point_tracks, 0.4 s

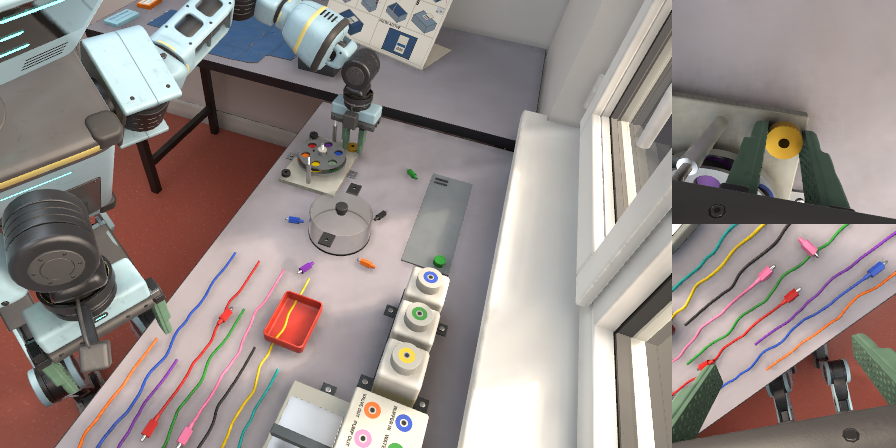R -268 156 562, -6 68 73, -74 46 -49, 110. L 43 -199 1157, -6 68 73, 91 34 -25, 28. Base. Camera 732, 6 -68 -73
0: (83.9, 294.7, 0.475)
1: (166.0, 320.2, 0.594)
2: (62.9, 383.4, 0.531)
10: (356.2, 103.1, 1.069)
11: (360.6, 147.3, 1.151)
12: (343.4, 141.7, 1.163)
base: (0.000, 0.000, 0.000)

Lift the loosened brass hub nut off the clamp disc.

0: (84.5, 294.6, 0.475)
1: (166.3, 320.1, 0.595)
2: (63.3, 383.3, 0.531)
10: (356.3, 101.6, 1.066)
11: (363.4, 147.0, 1.146)
12: (340.7, 139.6, 1.161)
